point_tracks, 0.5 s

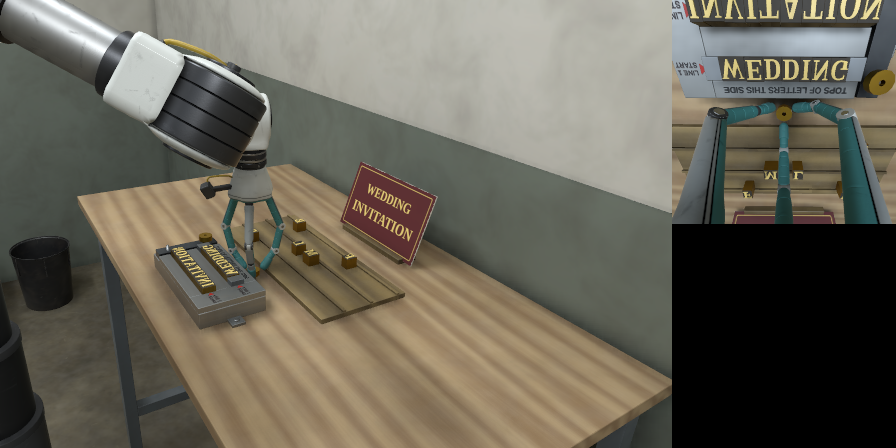R -159 82 1073, -3 92 40, -5 -40 92, 30, tips 0 -22 200, 18 11 200, -18 10 199. Base. Camera 529, 3 -92 -40
0: (250.2, 207.7, 1.025)
1: (251.0, 271.9, 1.050)
2: (253.2, 259.7, 1.096)
3: (0.000, -0.022, 0.200)
4: (0.018, 0.011, 0.200)
5: (-0.018, 0.010, 0.199)
base: (0.000, 0.000, 0.000)

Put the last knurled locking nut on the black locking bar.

0: (250.4, 209.3, 1.026)
1: (251.6, 270.4, 1.062)
2: (252.7, 263.9, 1.086)
3: (0.000, -0.010, 0.197)
4: (0.005, 0.003, 0.196)
5: (-0.006, 0.004, 0.195)
